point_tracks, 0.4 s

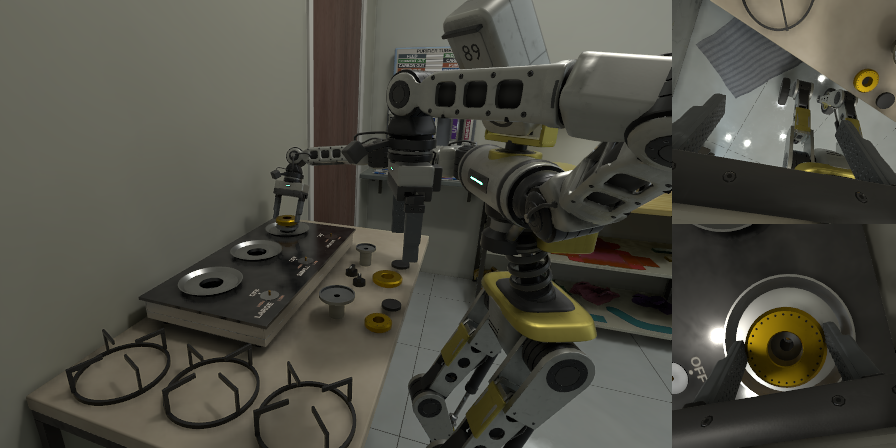R -170 -23 1275, -17 99 0, -90 -16 40, 75. L 104 22 571, -2 95 32, 2 -32 95, 110. Base. Camera 517, 2 -95 -32
0: (291.5, 181.8, 1.274)
1: (297.5, 218.4, 1.256)
2: (274.0, 214.2, 1.294)
10: (408.8, 158.9, 0.533)
11: (396.6, 223.5, 0.633)
12: (410.0, 253.9, 0.510)
base: (0.000, 0.000, 0.000)

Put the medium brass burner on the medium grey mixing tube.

0: (291.5, 182.7, 1.275)
1: (296.5, 219.1, 1.258)
2: (275.0, 215.2, 1.293)
10: (408.8, 158.9, 0.533)
11: (396.6, 223.5, 0.633)
12: (410.1, 253.9, 0.510)
